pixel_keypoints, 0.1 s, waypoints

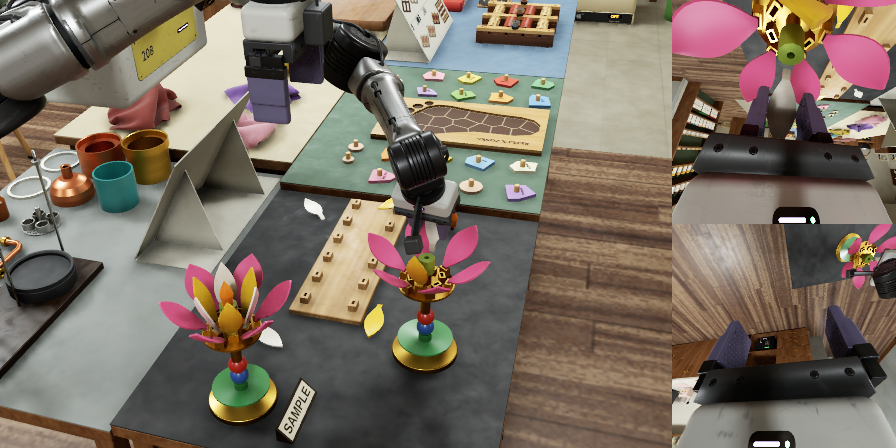R -49 -143 809, 5 83 55, 31 -54 79, 94. L 161 2 1266, 23 56 80, -89 -21 40, 36. Base. Camera 975, -5 -83 -55

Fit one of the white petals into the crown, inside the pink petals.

R443137501 L585447507581507505609516507 B500500500
